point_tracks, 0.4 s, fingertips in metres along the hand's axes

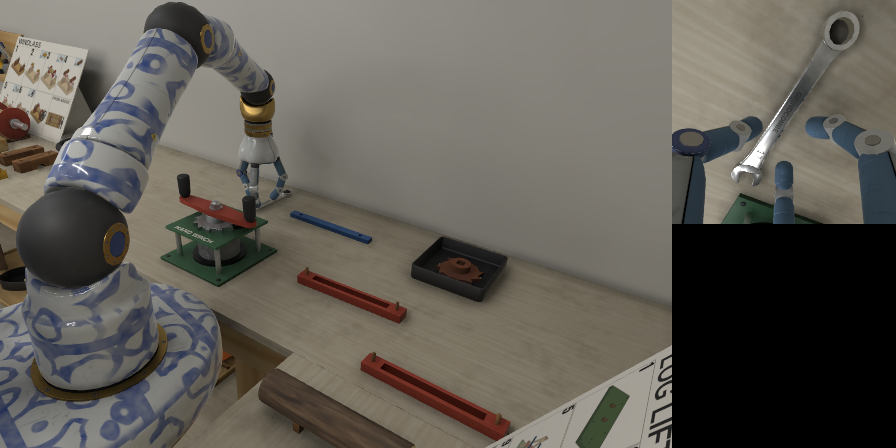R -175 -65 1170, -4 89 46, 81 30 -50, 46, tips 0 -30 147, 26 15 146, -28 16 146. Base. Camera 517, 3 -89 -46
0: (257.8, 145.2, 1.115)
1: (249.1, 191.0, 1.186)
2: (269.9, 198.7, 1.153)
3 thumb: (0.000, -0.030, 0.147)
4 index: (0.026, 0.015, 0.146)
5 middle: (-0.028, 0.016, 0.146)
base: (0.000, 0.000, 0.000)

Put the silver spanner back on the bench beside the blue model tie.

0: (257.2, 153.7, 1.121)
1: (249.9, 199.3, 1.190)
2: (267.8, 206.1, 1.162)
3 thumb: (0.000, -0.027, 0.147)
4 index: (0.024, 0.013, 0.146)
5 middle: (-0.025, 0.014, 0.146)
